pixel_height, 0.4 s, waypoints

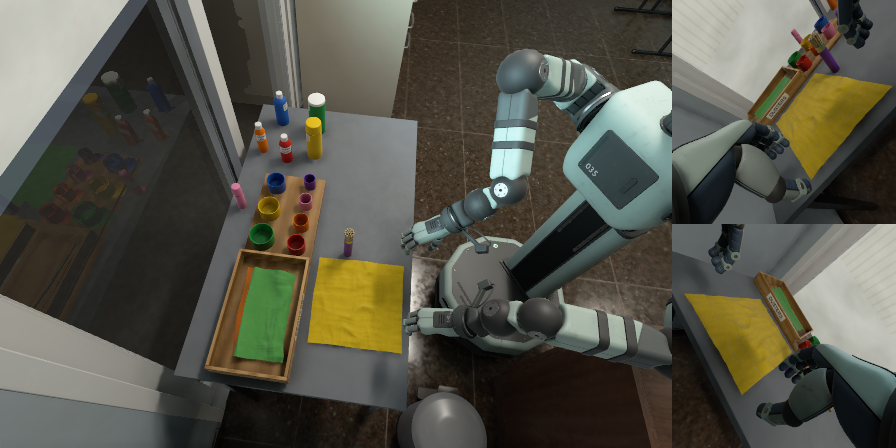R 224 857 420, -5 100 0, -99 -5 -13, 49, tips 13 9 104, 18 70 105, 3 70 105, -11 71 103. L 213 857 226, -5 100 1, 99 5 -15, 48, tips 13 -9 104, 17 -70 105, 3 -70 105, -10 -71 103. Base. Camera 971, 1 87 50, 100 -1 0

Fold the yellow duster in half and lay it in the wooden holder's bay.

R405261057502486489501t500499500i500501500m500501500r500501500 L406337058498504490501t500501500i500499500m500499500r500499500 B500500500
